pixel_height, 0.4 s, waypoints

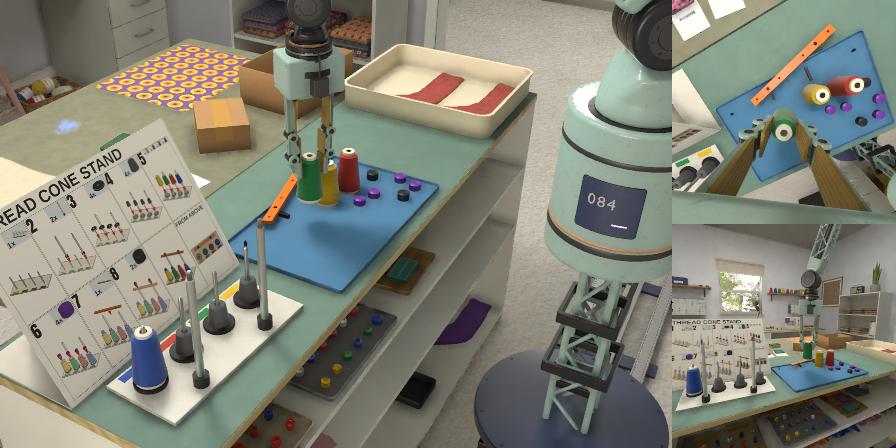R -49 780 1442, -1 100 0, 91 1 42, 44. Base. Camera 931, 0 54 84, 100 -1 0

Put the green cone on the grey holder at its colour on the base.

R277164214500477499496 B500500500
